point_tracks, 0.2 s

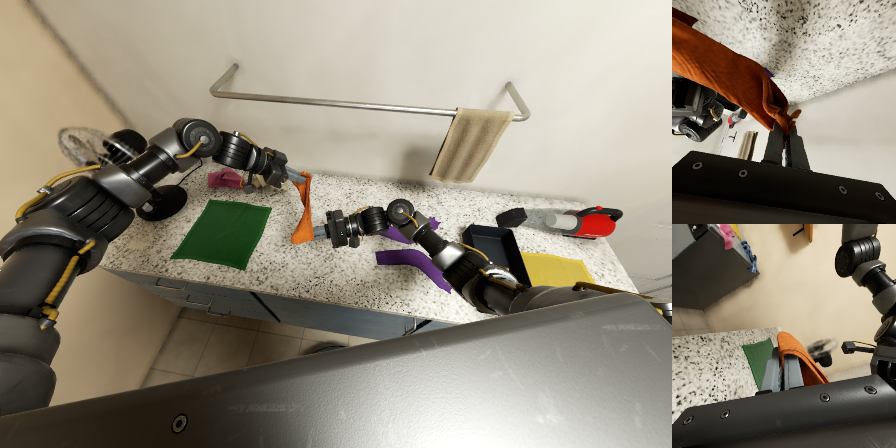R -91 35 657, -98 20 -1, -14 -72 -68, 4. L -110 -141 688, 68 16 71, -37 -77 53, 6. Base. Head -10 55. Camera 1039, 0 -57 -82
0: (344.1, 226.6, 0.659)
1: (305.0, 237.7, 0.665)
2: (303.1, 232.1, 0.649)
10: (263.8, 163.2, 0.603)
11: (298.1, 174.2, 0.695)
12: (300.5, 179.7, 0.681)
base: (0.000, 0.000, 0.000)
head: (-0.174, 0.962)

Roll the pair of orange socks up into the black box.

0: (345.1, 227.7, 0.653)
1: (304.9, 237.1, 0.654)
2: (303.6, 232.7, 0.638)
10: (267.2, 167.8, 0.625)
11: (300.7, 179.7, 0.714)
12: (302.3, 184.8, 0.701)
